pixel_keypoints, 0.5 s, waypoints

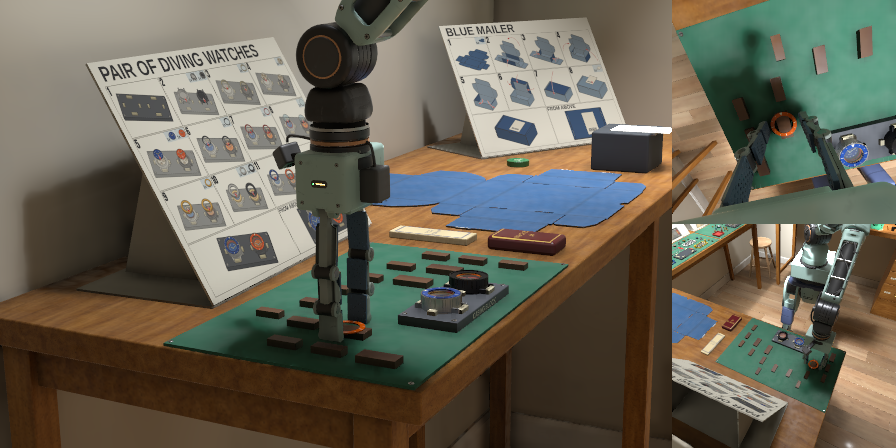R 10 97 1223, 3 97 23, 47 -22 85, 53. Base. Camera 399, -2 -97 -23

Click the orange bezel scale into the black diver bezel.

R506470500495642505520619495 B500500500
